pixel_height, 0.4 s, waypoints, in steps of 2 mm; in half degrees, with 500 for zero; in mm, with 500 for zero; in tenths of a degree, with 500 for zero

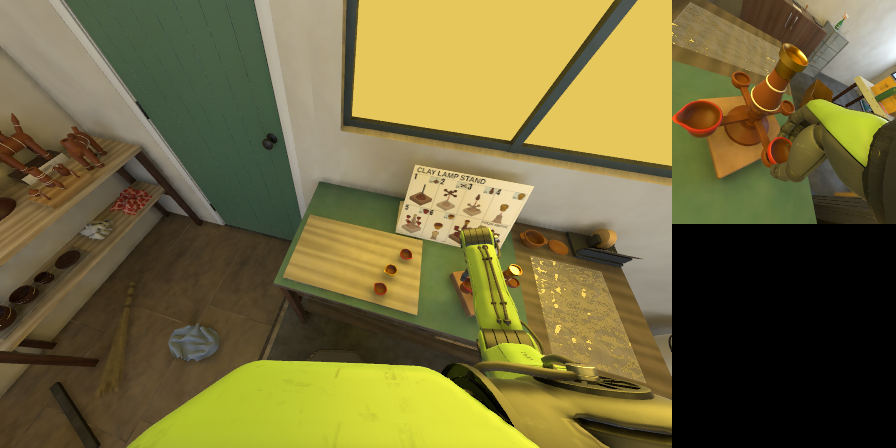R 453 733 255, -7 100 5, 70 9 -71, 35, tips 15 19 124, 24 69 125, 6 69 125, -10 43 56. Base. Camera 1674, 0 83 56, 100 0 0

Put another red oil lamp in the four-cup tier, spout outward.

R470285467500500500485t501513498i499494499m500493498r500500500 B500500500
